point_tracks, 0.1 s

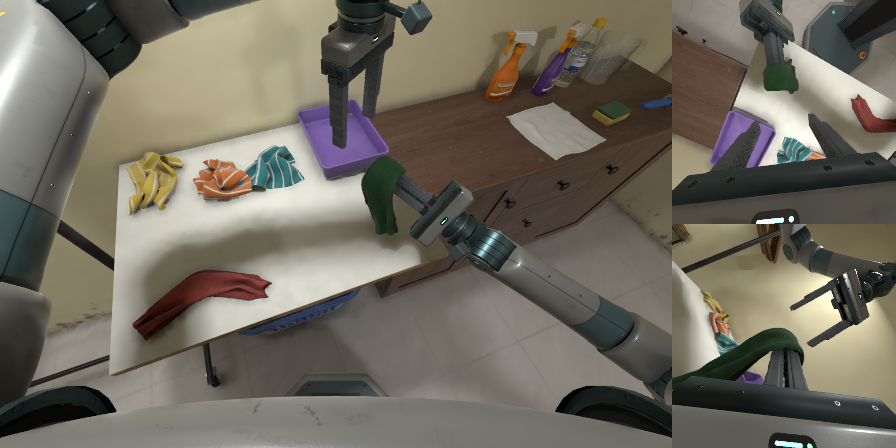R 92 -105 589, -79 -61 6, 52 -72 -45, 4. L 34 -182 542, 0 56 83, -56 69 -46, 89. Base. Head 0 56. Camera 1444, 0 -56 -83
0: (430.0, 206.5, 0.582)
1: (377.6, 174.9, 0.594)
2: (384.6, 165.3, 0.583)
10: (357.8, 56.7, 0.442)
11: (337.0, 140.5, 0.517)
12: (369.0, 108.5, 0.567)
base: (0.000, 0.000, 0.000)
head: (0.000, 0.977)

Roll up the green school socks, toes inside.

0: (431.1, 206.6, 0.579)
1: (378.0, 175.7, 0.593)
2: (384.1, 167.1, 0.588)
10: (358.1, 58.0, 0.444)
11: (337.3, 141.4, 0.518)
12: (369.2, 109.4, 0.568)
head: (0.001, 0.977)
